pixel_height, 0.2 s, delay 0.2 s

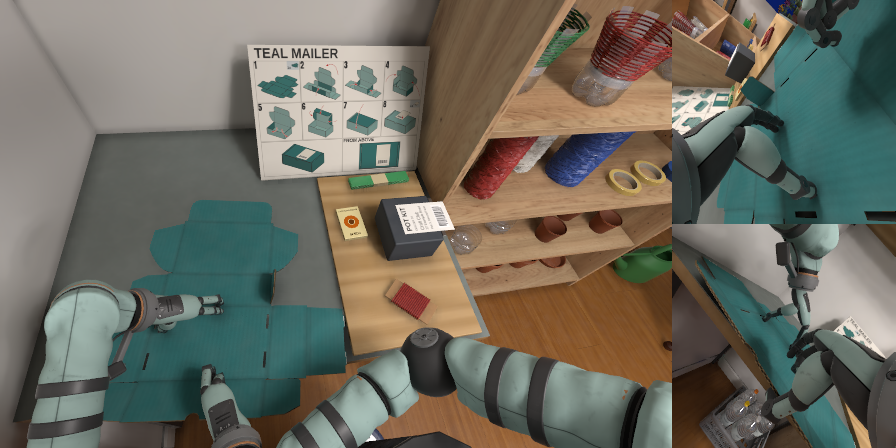R -122 626 75, -15 94 31, -40 -35 85, 32, tips 13 8 92, 13 69 91, 5 37 62. L -199 641 202, -6 99 13, -90 0 -43, 81, tips 13 11 102, 18 -89 104, 3 -90 105. Base. Camera 654, 9 82 56, 99 -11 0

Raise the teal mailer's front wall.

R220365056485505493497t499503498i499500500m500500500 L192319005500500499492t501495501i500501500m501502501 B500500500
